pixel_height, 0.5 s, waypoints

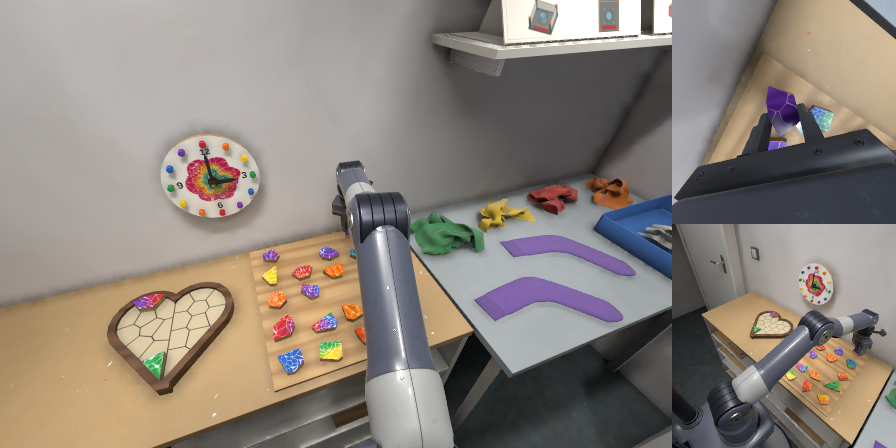R 53 633 757, 6 99 14, 93 -1 -38, 39. Base. Camera 710, 0 63 78, 100 0 0

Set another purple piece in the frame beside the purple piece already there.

R352228076500500500490 B500519500
